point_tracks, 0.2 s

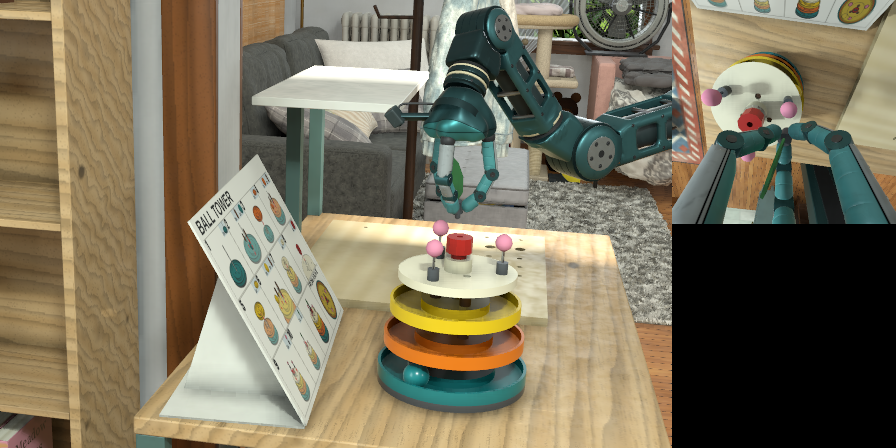R 170 -32 1375, -1 97 26, 51 -22 83, 11, tips 0 -12 152, 13 7 152, -12 7 152. Base. Camera 585, 3 -96 -27
0: (459.5, 116.0, 1.343)
1: (451.3, 202.8, 1.362)
2: (460.1, 198.4, 1.387)
3: (0.000, -0.012, 0.152)
4: (0.013, 0.007, 0.152)
5: (-0.012, 0.007, 0.152)
base: (0.000, 0.000, 0.000)

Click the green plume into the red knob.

0: (463.4, 117.5, 1.308)
1: (456.2, 205.7, 1.331)
2: (460.8, 202.6, 1.348)
3: (0.000, 0.000, 0.146)
4: (-0.005, -0.003, 0.141)
5: (0.006, -0.001, 0.142)
